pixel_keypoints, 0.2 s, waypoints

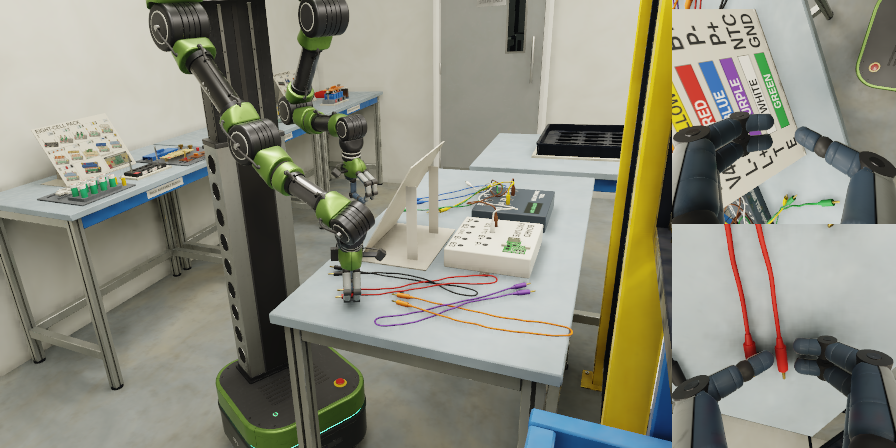R 35 178 1303, 1 93 37, 6 37 -93, 19, tips 0 -19 130, 12 17 131, -12 17 131. L 97 -67 1652, 36 93 -12, -43 28 86, 20, tips 0 19 130, 12 -18 131, -12 -18 130. Base. Camera 1505, -7 -93 -36

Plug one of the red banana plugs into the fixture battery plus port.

R513545503512605505515618500t500500500i500500500m500500500 L516414500526469502534462497t500500501i500499500m500500500 B500499500
